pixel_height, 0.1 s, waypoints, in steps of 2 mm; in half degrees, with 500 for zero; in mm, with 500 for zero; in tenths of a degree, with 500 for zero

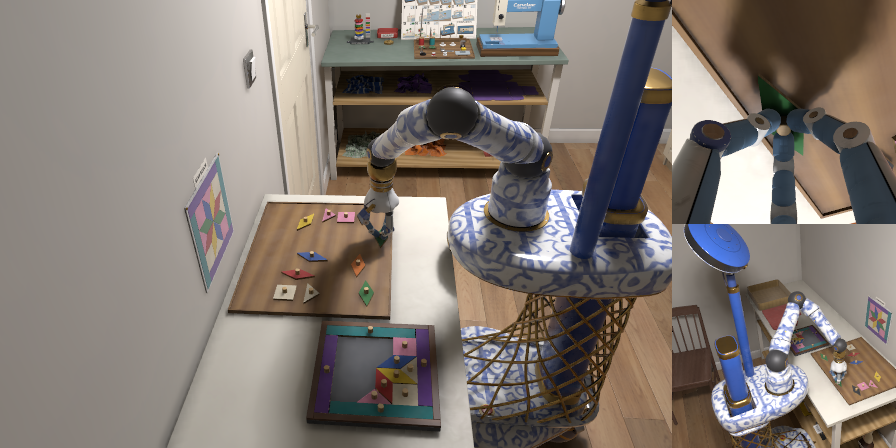R 85 887 1176, 0 100 1, -45 -1 89, 8, tips 0 -12 147, 10 6 147, -11 6 147. Base. Camera 1717, -3 59 81, 100 5 0

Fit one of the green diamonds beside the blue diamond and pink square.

R380231415500500500492t500508496i488493493m512493493 B500500500
